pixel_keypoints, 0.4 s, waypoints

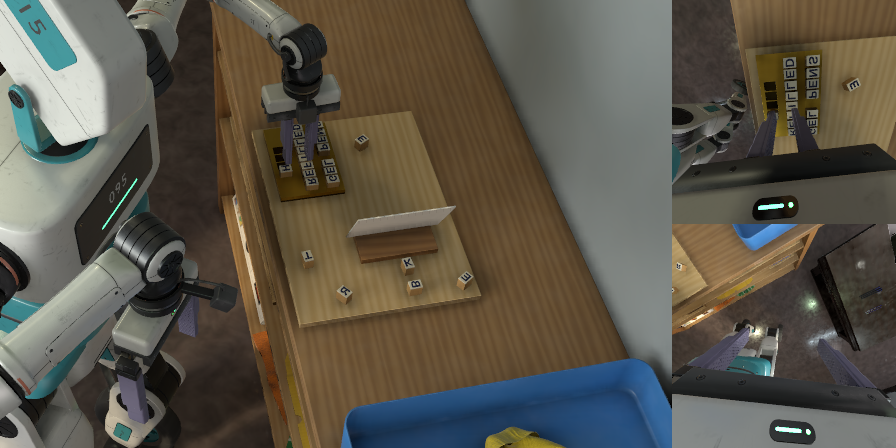R -220 186 1366, -7 62 78, -37 71 -60, 128. L -69 -128 1940, -6 62 78, 95 -19 23, 29. Base. Camera 1507, 7 -62 -78

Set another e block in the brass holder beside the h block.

R323637500 L520293521525355523504371518 B500500500
